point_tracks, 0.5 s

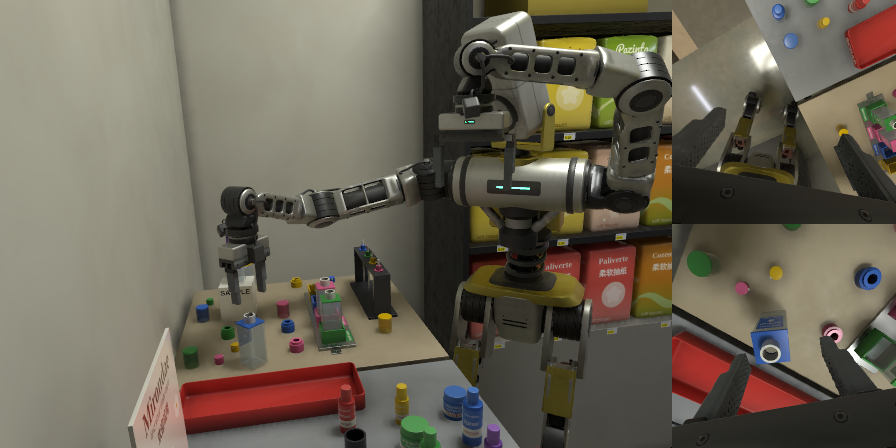R -193 152 1122, 6 97 24, 57 -23 79, 70. L 244 -75 900, 5 97 24, -86 -8 51, 110. Base. Camera 1395, -5 -97 -24
0: (242.5, 239.7, 1.093)
1: (233.6, 298.6, 1.087)
2: (262.0, 284.8, 1.157)
10: (472.9, 112.0, 0.871)
11: (436.7, 179.3, 0.933)
12: (509.3, 182.3, 0.867)
base: (0.000, 0.000, 0.000)

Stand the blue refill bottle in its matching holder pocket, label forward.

0: (242.0, 250.0, 1.075)
1: (230.6, 309.3, 1.071)
2: (263.0, 296.0, 1.135)
10: (472.9, 112.1, 0.871)
11: (436.7, 179.3, 0.933)
12: (509.3, 182.4, 0.867)
